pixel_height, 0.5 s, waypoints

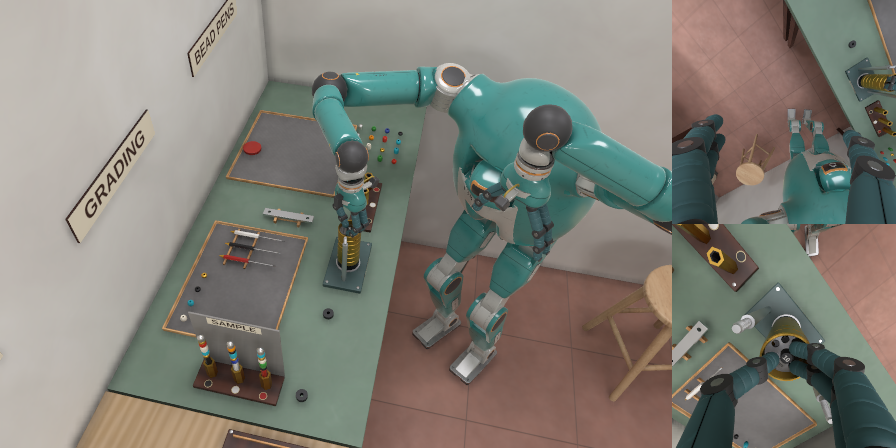R 49 1062 924, 0 100 0, 64 0 -77, 10, tips 0 -14 145, 12 14 146, -12 13 146. L 335 777 679, 0 100 0, -65 0 76, 126, tips 0 75 145, 12 -74 147, -12 -74 147. Base. Camera 1222, 1 75 66, 100 -2 0

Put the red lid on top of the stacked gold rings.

R349215196500500500506t500497501i500502501m500503500 L508226444 B500500500
